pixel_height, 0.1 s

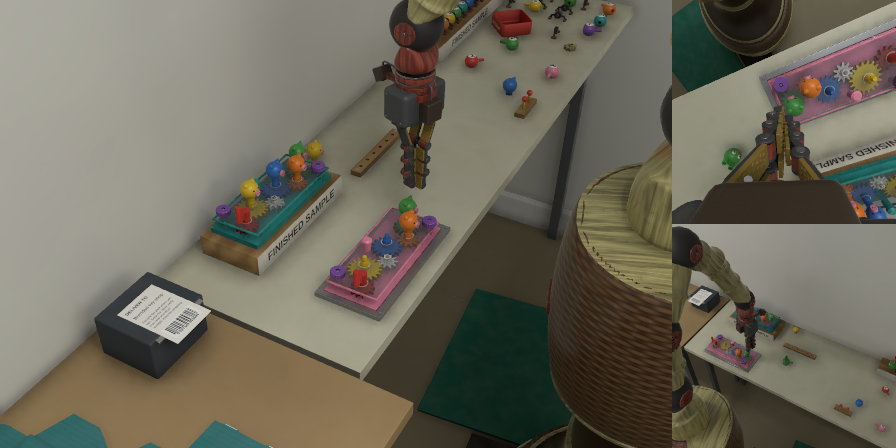R 110 821 1163, 1 100 0, -77 0 -64, 0. Base. Camera 931, -1 62 78, 100 2 0

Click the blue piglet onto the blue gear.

R423156123500516500540 B500500500
